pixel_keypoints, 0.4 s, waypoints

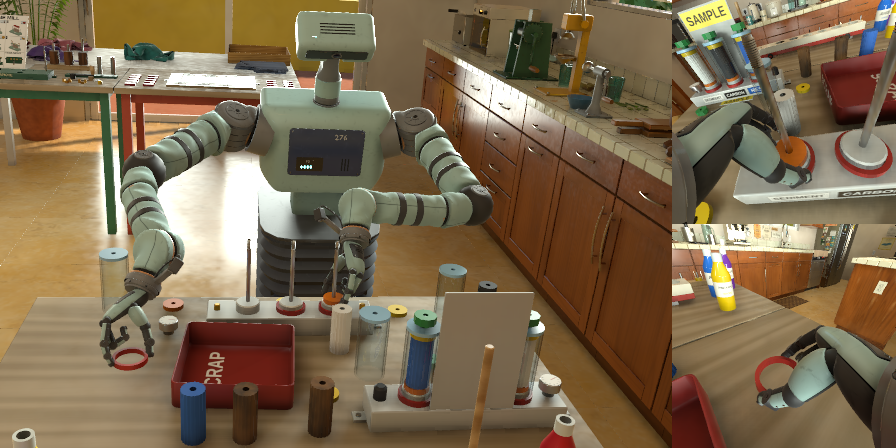R -349 222 1182, 29 93 -22, -85 14 -51, 35, tips 13 6 105, 13 70 105, 6 38 53. L -4 144 1402, -50 86 9, -47 -35 81, 38, tips 13 -4 105, 13 -73 105, 5 -36 62. Base. Camera 1518, 7 -93 -37

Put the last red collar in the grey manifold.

R308527522341618527320626530t501525496i502475495m500500500 L546508484508577487524598482t500500500i500500500m500500500 B500500500
